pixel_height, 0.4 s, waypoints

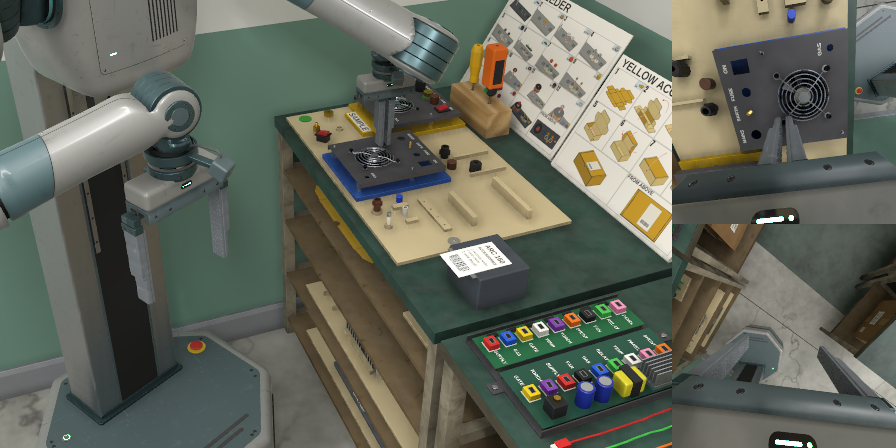R -207 728 940, 0 100 0, -64 0 -77, 128. L 122 959 1748, 0 100 0, -93 0 -38, 8. Base. Camera 1027, 1 57 82, 100 -1 0

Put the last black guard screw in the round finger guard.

R184269300 L382139068501500500515 B500500500
